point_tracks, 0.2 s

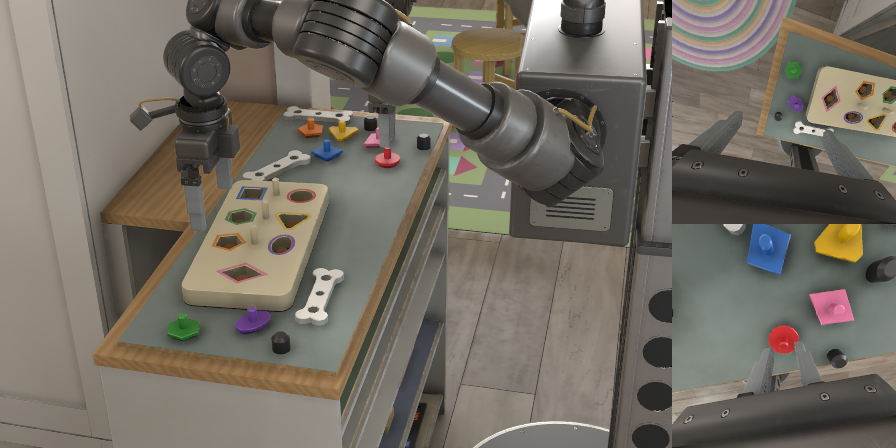R 99 -170 2167, 4 86 51, 25 -50 83, 31. L -176 -33 1581, 4 86 51, 21 -50 84, 110. Base. Camera 1024, -4 -86 -51
0: (385.4, 77.8, 2.106)
1: (383.6, 141.0, 2.146)
2: (389.1, 129.6, 2.188)
10: (202.2, 122.6, 1.520)
11: (224.3, 178.0, 1.635)
12: (195.9, 222.8, 1.526)
base: (0.000, 0.000, 0.000)

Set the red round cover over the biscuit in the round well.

0: (386.1, 85.7, 2.114)
1: (384.2, 148.5, 2.154)
2: (389.7, 137.1, 2.196)
10: (202.5, 122.1, 1.520)
11: (224.5, 177.7, 1.636)
12: (196.1, 222.3, 1.527)
